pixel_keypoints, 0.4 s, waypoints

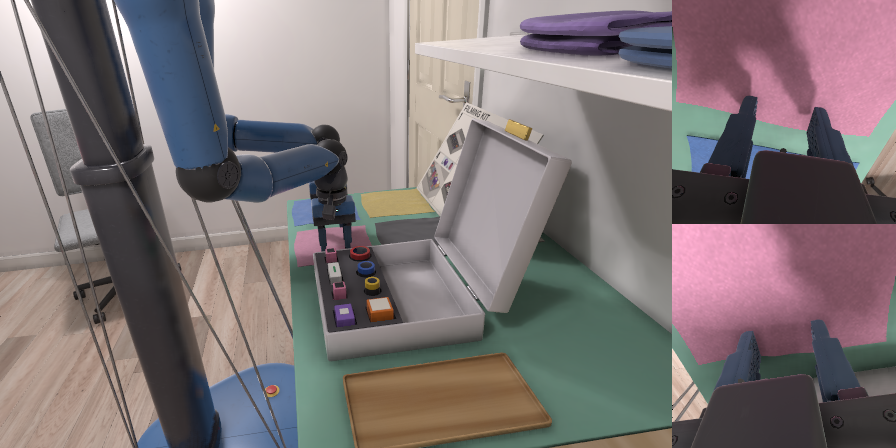R -1 57 1027, 6 90 42, 99 -10 8, 46. L -15 -4 1158, 6 90 43, -99 10 -8, 46. Base. Camera 517, -6 -90 -43

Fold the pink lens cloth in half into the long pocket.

R496473506485545506512540506 L490440505481504505505500505 B500500500
